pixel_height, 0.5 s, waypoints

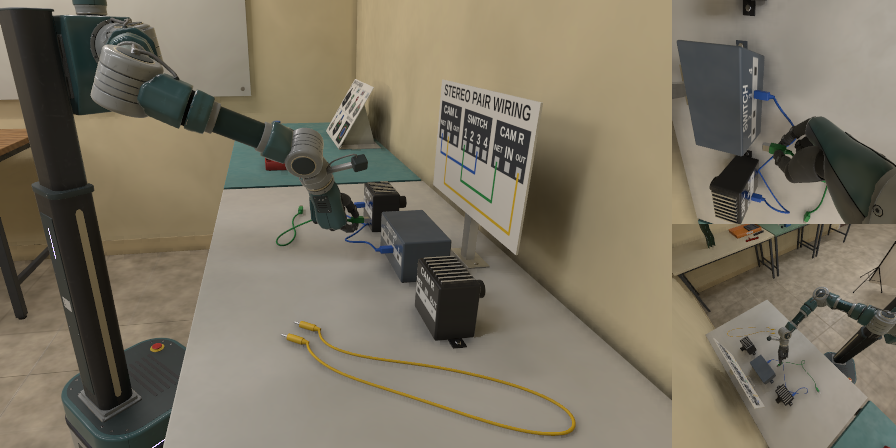R 36 364 967, 42 35 83, -2 92 -38, 0, tips 24 51 119, 22 72 127, 5 40 64, -10 37 59, -21 38 54. Base. Camera 463, 0 37 93, 100 0 0

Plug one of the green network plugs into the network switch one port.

R361225065505501499500t500513493i499485497m500500500r499500501l501500501 B500500500
